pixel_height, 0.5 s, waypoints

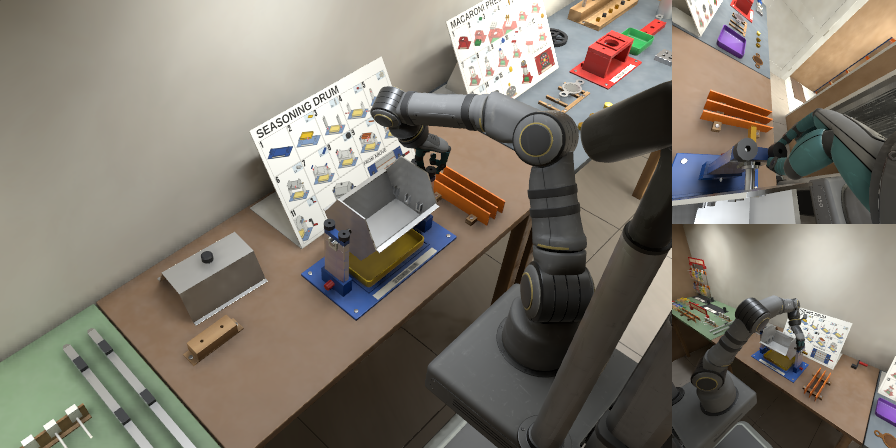R 201 927 1053, -1 100 0, 99 1 15, 9, tips 13 25 104, 13 54 105, 6 38 53. Base. Camera 1116, -1 72 69, 100 1 0

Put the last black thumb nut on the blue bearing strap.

R430170188500615498491t502513496i501487496m500500501 B500500500
